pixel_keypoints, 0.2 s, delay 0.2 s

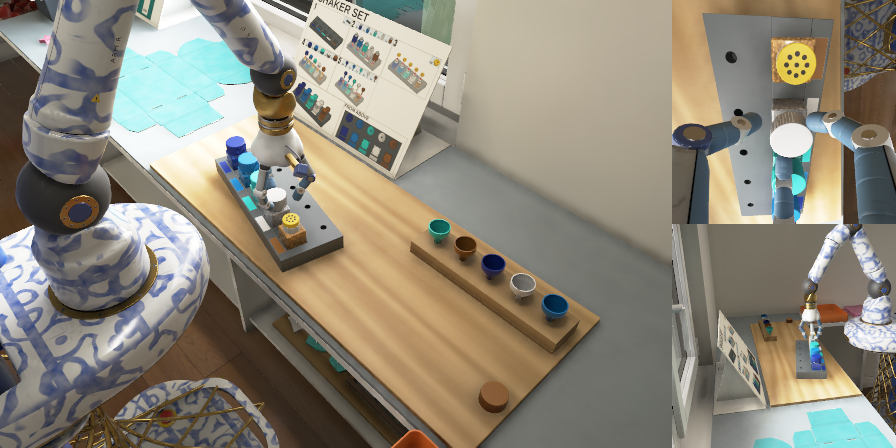R -107 -57 1062, -3 73 68, -100 -2 -3, 49, tips 0 -32 146, 28 16 147, -28 16 147. Base. Camera 798, -2 -72 -69

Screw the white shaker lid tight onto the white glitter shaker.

R440375500458454500428453500t500505500i499500500m505497500 B500500500
